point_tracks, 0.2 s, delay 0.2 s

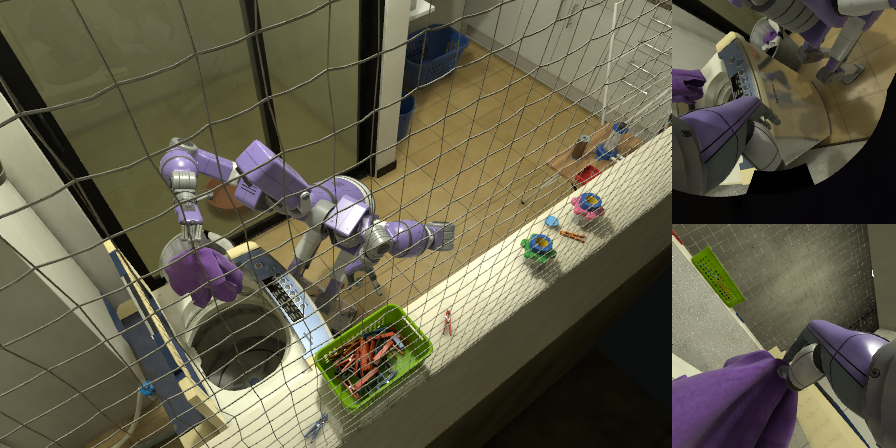R -403 74 1355, -1 100 4, 43 4 -90, 0, tips 16 47 119, 16 61 123, 7 45 63, -10 43 55. L 90 211 1529, 21 91 36, 78 7 -62, 71, tips 15 12 123, 15 -105 123, 6 -44 74, -10 -40 66. Base. Camera 2300, -2 -62 -79
0: (193.1, 206.7, 1.350)
1: (192.6, 248.6, 1.364)
2: (193.8, 249.2, 1.346)
3: (0.016, 0.047, 0.119)
4: (0.016, 0.061, 0.123)
5: (0.007, 0.045, 0.063)
6: (-0.010, 0.043, 0.055)
10: (355.8, 255.7, 1.486)
11: (374.8, 291.0, 1.501)
12: (351.5, 286.6, 1.558)
13: (0.015, 0.012, 0.123)
14: (0.015, -0.105, 0.123)
15: (0.006, -0.044, 0.074)
16: (-0.010, -0.040, 0.066)
base: (0.000, 0.000, 0.000)

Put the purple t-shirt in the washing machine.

0: (205.1, 235.0, 1.345)
1: (206.9, 276.3, 1.364)
2: (209.4, 277.3, 1.348)
3: (0.024, 0.085, 0.087)
4: (0.028, 0.010, 0.085)
6: (-0.010, 0.044, 0.055)
10: (355.8, 255.8, 1.486)
11: (374.7, 291.2, 1.501)
12: (351.5, 286.7, 1.558)
15: (0.006, -0.044, 0.075)
